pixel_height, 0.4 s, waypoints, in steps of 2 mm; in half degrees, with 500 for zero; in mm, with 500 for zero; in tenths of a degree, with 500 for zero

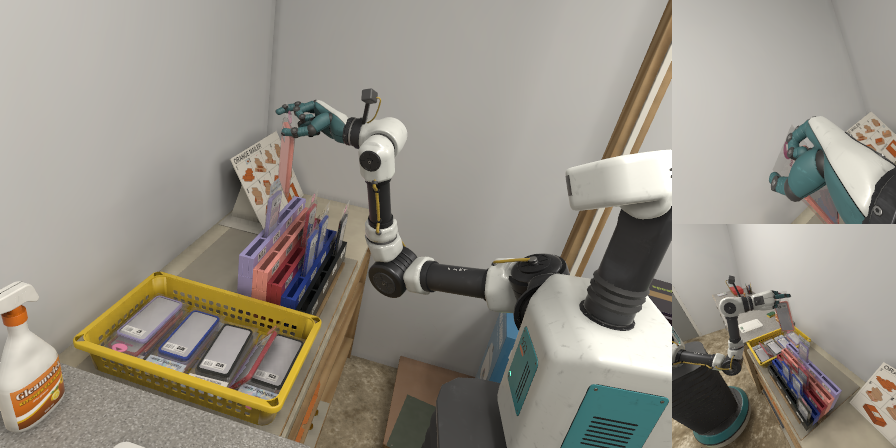R -75 262 962, -93 32 -16, -28 -36 89, 39, tips 16 21 123, 21 42 63, 4 107 126, -10 38 59, -21 38 54. Base. Camera 1650, 6 45 89, 99 -13 0

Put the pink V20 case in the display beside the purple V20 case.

R284156640483554511485t500507499i500501500m501492501r500500500l501500500 B500500500
